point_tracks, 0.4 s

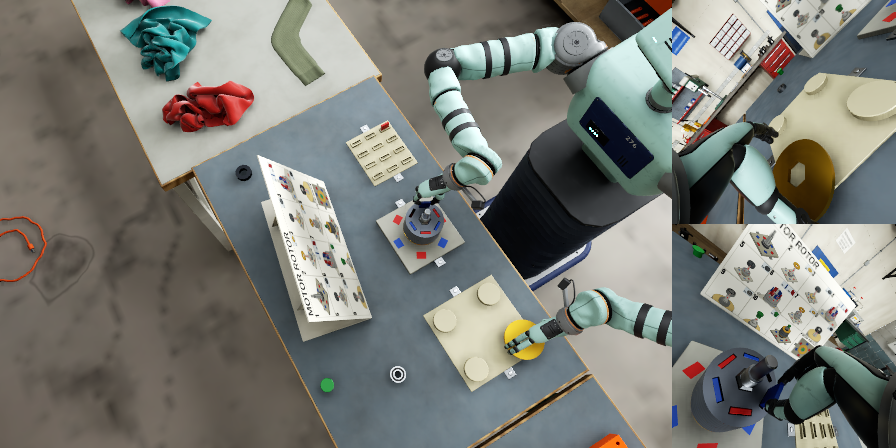R 231 -56 1225, 3 36 93, -100 2 3, 12, tips 12 23 104, 12 56 105, 6 38 53. L 480 281 1194, -3 37 93, 87 -45 21, 81, tips 13 22 96, 17 -101 97, 3 -102 98. Base. Camera 1279, -4 -34 -94
0: (432.2, 180.9, 1.113)
1: (431.1, 201.3, 1.225)
2: (418.7, 201.5, 1.225)
3: (0.012, 0.023, 0.104)
4: (0.012, 0.056, 0.105)
5: (0.006, 0.038, 0.053)
10: (547.8, 326.8, 1.082)
11: (541.9, 325.0, 1.204)
12: (510.5, 345.0, 1.183)
13: (0.013, 0.022, 0.096)
14: (0.017, -0.101, 0.097)
15: (0.003, -0.102, 0.098)
base: (0.000, 0.000, 0.000)

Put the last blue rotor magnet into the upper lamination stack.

0: (431.2, 183.4, 1.127)
1: (427.8, 203.5, 1.239)
2: (420.1, 203.6, 1.240)
3: (0.014, 0.033, 0.102)
4: (0.014, 0.046, 0.102)
10: (547.8, 326.8, 1.082)
11: (541.9, 325.1, 1.204)
12: (510.5, 345.1, 1.183)
13: (0.013, 0.023, 0.097)
14: (0.017, -0.102, 0.097)
15: (0.003, -0.102, 0.099)
